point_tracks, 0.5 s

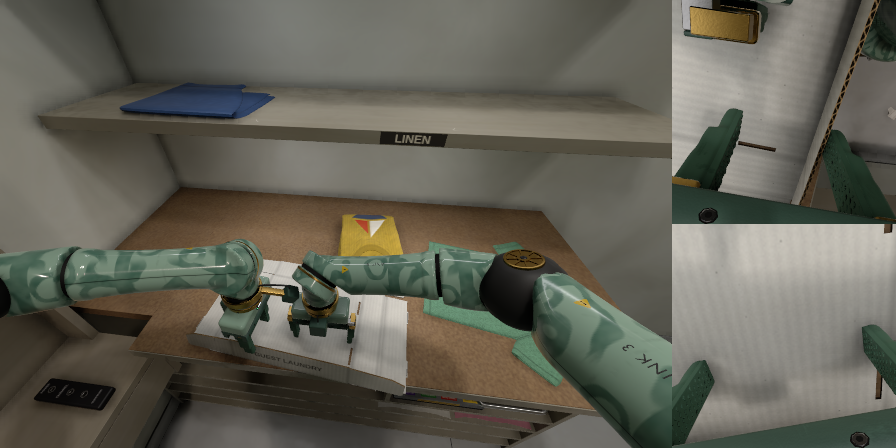R -29 247 587, 0 76 65, 99 8 -9, 110. L -166 226 549, -1 77 64, -21 62 -75, 60. Base. Head 6 40. Camera 583, 0 -76 -64
0: (319.9, 303.0, 0.509)
1: (293.7, 329.5, 0.593)
2: (350.7, 336.2, 0.581)
10: (244.2, 297.2, 0.472)
11: (247.4, 349.3, 0.519)
12: (264.1, 313.7, 0.579)
base: (0.000, 0.000, 0.000)
head: (0.098, 0.701)

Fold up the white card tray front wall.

0: (319.8, 305.2, 0.513)
1: (294.1, 331.8, 0.596)
2: (350.9, 337.9, 0.584)
10: (246.8, 294.7, 0.481)
11: (250.0, 345.4, 0.530)
12: (265.9, 311.0, 0.589)
